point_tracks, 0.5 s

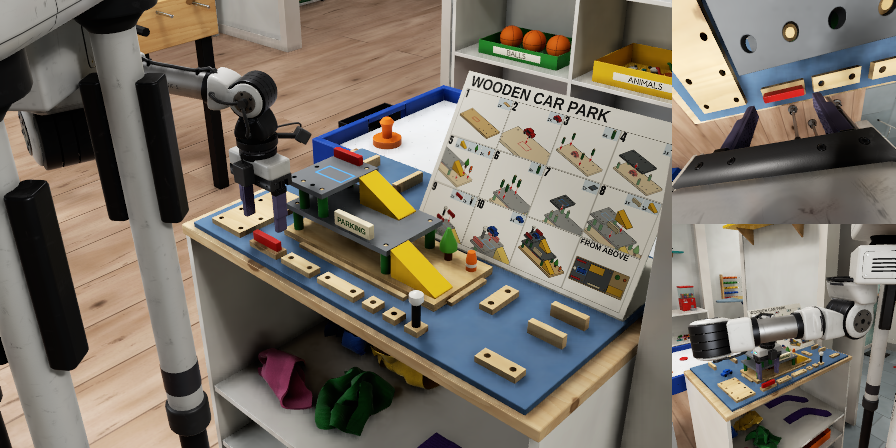R -125 -14 1419, 4 87 48, 69 33 -65, 77. Base. Camera 757, -4 -87 -49
0: (257.5, 152.4, 1.360)
1: (246.7, 206.6, 1.450)
2: (281.4, 224.3, 1.387)
base: (0.000, 0.000, 0.000)

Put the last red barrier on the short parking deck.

0: (259.0, 163.9, 1.371)
1: (248.2, 216.9, 1.461)
2: (282.7, 235.0, 1.398)
